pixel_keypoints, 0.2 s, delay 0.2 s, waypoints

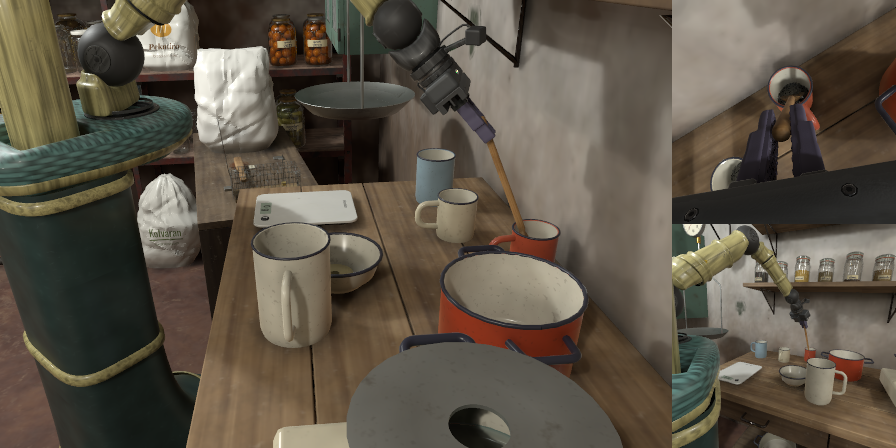R 244 -149 885, 67 73 16, -26 44 -86, 12. Camera 508, -2 -90 -44

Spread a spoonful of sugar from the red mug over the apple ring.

R591290510642366502642372511
